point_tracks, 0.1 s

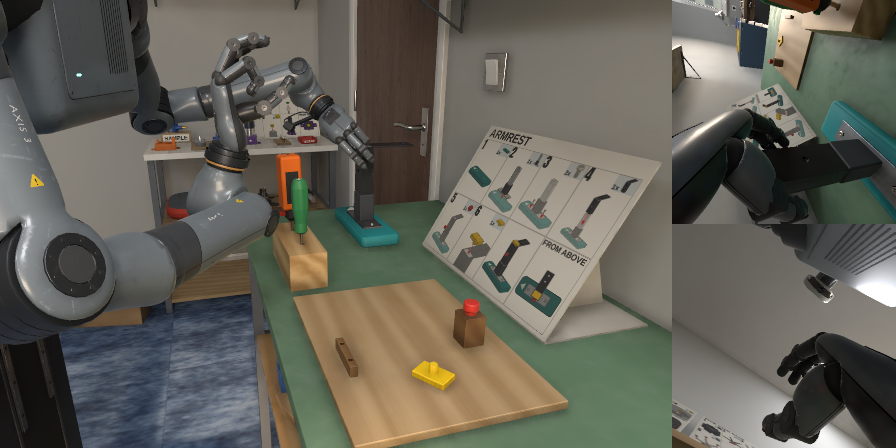R -93 -234 712, 78 -63 5, -55 -72 -43, 50, tips 17 13 124, 26 79 125, 6 80 125, -13 40 67. L 58 -158 1162, 65 65 40, -25 -31 92, 66, tips 16 -5 124, 27 -88 125, 6 -88 125, -13 -40 71. Camera 400, -1 -95 -32
0: (207.0, 113.5, 0.706)
1: (285.8, 83.2, 0.727)
2: (257.0, 42.5, 0.698)
3: (0.017, 0.013, 0.124)
4: (0.026, 0.079, 0.125)
5: (0.006, 0.080, 0.125)
6: (-0.013, 0.040, 0.067)
10: (326.5, 120.1, 1.114)
11: (354.3, 153.6, 1.201)
12: (365.0, 160.4, 1.122)
13: (0.016, -0.005, 0.124)
14: (0.027, -0.088, 0.125)
15: (0.006, -0.088, 0.125)
16: (-0.013, -0.040, 0.071)

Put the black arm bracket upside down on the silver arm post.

0: (206.7, 113.4, 0.706)
1: (285.5, 83.1, 0.727)
2: (256.7, 42.3, 0.697)
4: (0.027, 0.079, 0.125)
10: (320.0, 109.3, 1.102)
11: (348.5, 144.0, 1.189)
12: (358.9, 150.1, 1.111)
14: (0.028, -0.088, 0.125)
15: (0.006, -0.089, 0.124)
16: (-0.013, -0.040, 0.068)
